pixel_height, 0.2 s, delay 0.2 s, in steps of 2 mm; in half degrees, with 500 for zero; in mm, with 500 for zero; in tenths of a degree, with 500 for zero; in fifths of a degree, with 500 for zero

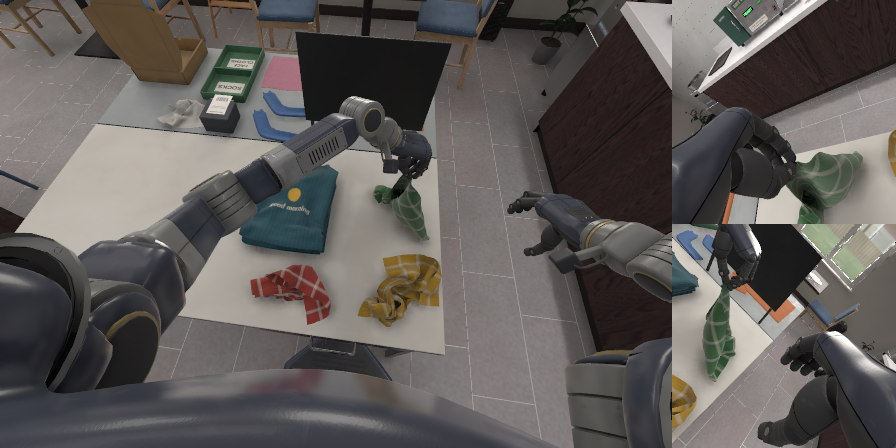R 374 502 254, -2 99 17, -12 -17 98, 73, tips 15 3 124, 21 90 125, 4 90 125, -12 92 122, -27 91 109. L 187 564 442, 13 99 3, -97 13 -21, 0, tips 16 -43 122, 21 -56 125, 5 -51 123, -12 -50 122, -28 -51 110. Base. Head 8 62. Camera 1668, 0 88 47, 100 0 0

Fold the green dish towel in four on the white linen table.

R524227586500500500501t500500500i500500500m500500500r500500500l500501500 L410171556t501490496i499509497m500501499r500500500l500500500 B500500500
